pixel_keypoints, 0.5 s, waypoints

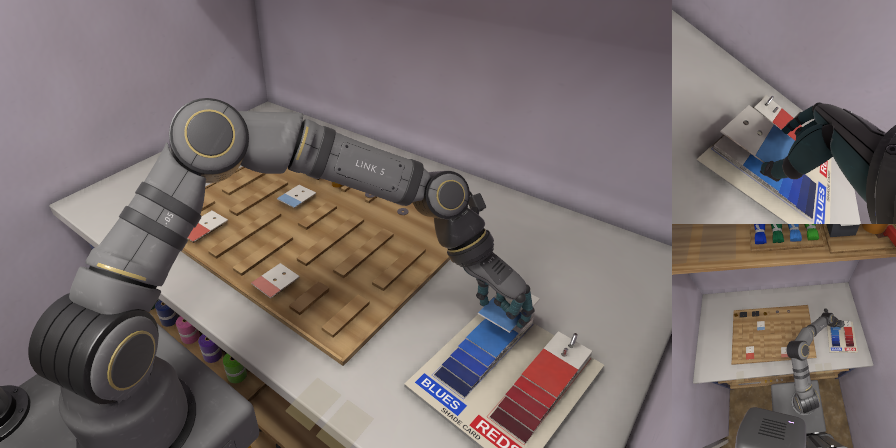R 252 132 752, 15 72 68, 69 42 -59, 32, tips 13 9 104, 13 70 105, 6 37 53. Base. Camera 651, -4 -79 -62

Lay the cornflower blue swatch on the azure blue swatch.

R671551501653620496675639508t501516498i501485498m500501499 B500500500
